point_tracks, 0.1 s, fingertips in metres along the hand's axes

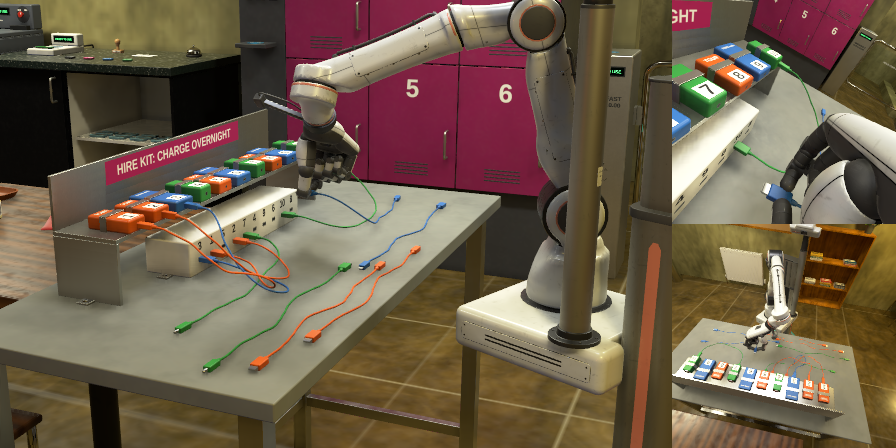R -55 -57 1933, -16 93 33, 34 -26 90, 1, tips 25 50 154, 26 82 157, 9 63 90, -14 59 81, -31 59 73. Base. Camera 1401, 0 -96 -28
0: (317.9, 140.4, 1.893)
1: (306.9, 196.7, 1.924)
2: (310.6, 194.3, 1.943)
3 thumb: (0.025, 0.050, 0.154)
4 index: (0.026, 0.082, 0.157)
5 middle: (0.009, 0.063, 0.090)
6 ring: (-0.014, 0.059, 0.081)
7 little: (-0.031, 0.059, 0.073)
base: (0.000, 0.000, 0.000)

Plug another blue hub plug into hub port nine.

0: (304.2, 163.3, 1.918)
1: (293.8, 218.3, 1.950)
2: (297.8, 215.9, 1.967)
3 thumb: (0.028, 0.075, 0.141)
4 index: (0.031, 0.058, 0.142)
5 middle: (0.009, 0.064, 0.089)
6 ring: (-0.015, 0.061, 0.080)
